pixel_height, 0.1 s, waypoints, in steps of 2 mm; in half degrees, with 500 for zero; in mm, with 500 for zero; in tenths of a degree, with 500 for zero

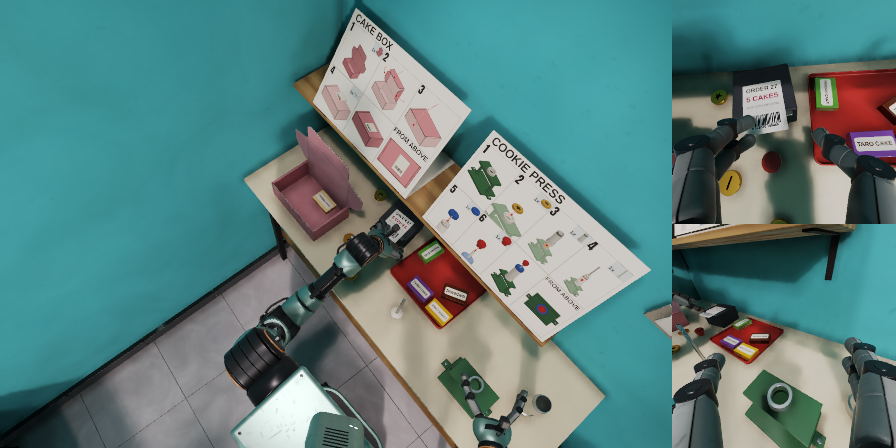R 426 1205 98, 28 35 89, 95 0 -30, 126, tips 0 -75 146, 12 74 147, -12 74 147. L 200 1280 542, 46 76 45, 58 13 -81, 63, tips 0 41 145, 12 -39 147, -12 -39 147. Base. Camera 2238, 2 91 42, 100 -2 0

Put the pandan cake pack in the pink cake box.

R492387517500500500500 L412245466499501505501t500500500i500499500m500499500 B500501500
